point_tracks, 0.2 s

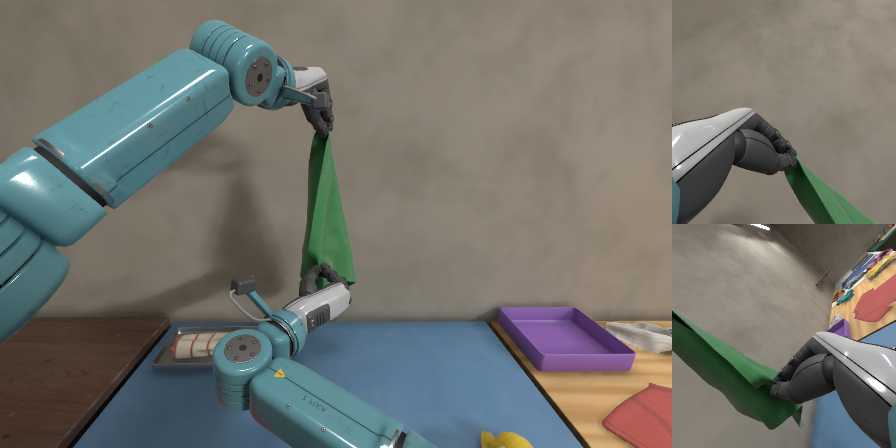R -23 81 556, -9 -38 92, 100 -3 9, 0, tips 13 37 125, 18 49 125, 4 48 125. L -21 -166 539, 24 48 85, -24 87 -42, 0, tips 15 -42 125, 21 -52 126, 5 -48 126. Base. Head 0 17. Camera 1318, 0 -96 -29
0: (326.2, 312.2, 0.445)
1: (316.1, 269.0, 0.555)
2: (327.4, 268.6, 0.557)
3: (0.013, 0.037, 0.125)
4: (0.018, 0.049, 0.125)
5: (0.004, 0.048, 0.125)
10: (299.2, 62.0, 0.437)
11: (321.4, 130.1, 0.534)
12: (324.4, 121.5, 0.543)
13: (0.015, -0.042, 0.125)
14: (0.021, -0.052, 0.126)
15: (0.005, -0.048, 0.126)
base: (0.000, 0.000, 0.000)
head: (0.002, 0.299)

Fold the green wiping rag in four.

0: (326.1, 312.4, 0.445)
1: (316.1, 269.2, 0.555)
2: (327.4, 268.7, 0.557)
3: (0.017, 0.055, 0.119)
4: (0.019, 0.036, 0.120)
5: (0.005, 0.042, 0.122)
10: (299.1, 61.8, 0.437)
11: (321.4, 129.9, 0.534)
12: (324.4, 121.2, 0.543)
13: (0.017, -0.060, 0.117)
14: (0.020, -0.040, 0.121)
15: (0.005, -0.042, 0.122)
